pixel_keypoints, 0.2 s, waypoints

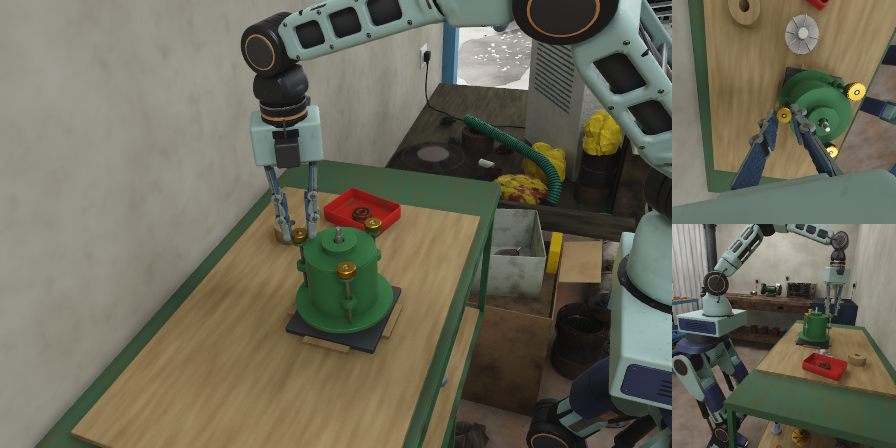R -58 1 895, 7 82 57, 100 -9 2, 24. Base. Camera 683, -7 -82 -57

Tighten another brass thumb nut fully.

R454399499458495512468510485 B500500500
